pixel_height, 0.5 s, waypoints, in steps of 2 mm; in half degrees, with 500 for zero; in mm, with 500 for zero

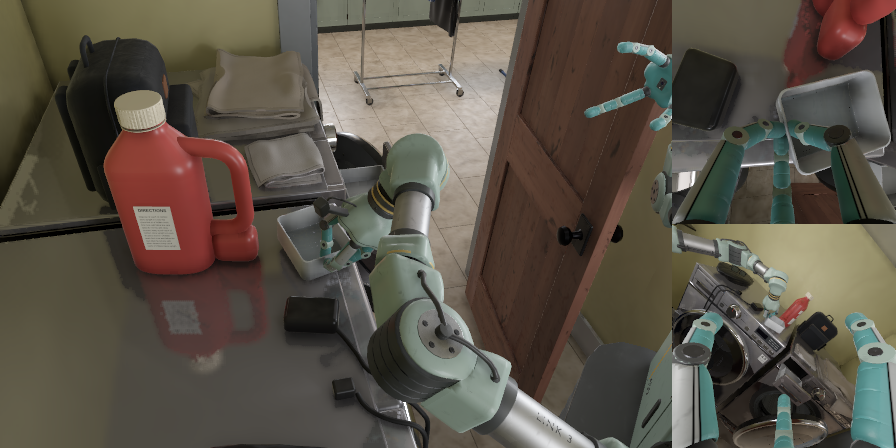R 507 420 873, -92 7 -39, -40 -21 89, 142, tips 0 -82 147, 71 41 147, -71 41 147. L -10 612 654, -53 84 9, -59 -45 67, 1, tips 0 11 145, 6 -3 143, -5 -7 143. Camera 1963, 0 63 77, 100 0 0

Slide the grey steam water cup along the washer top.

R623094771500500500500 L330259676500500500499t500489494i491505495m507508495
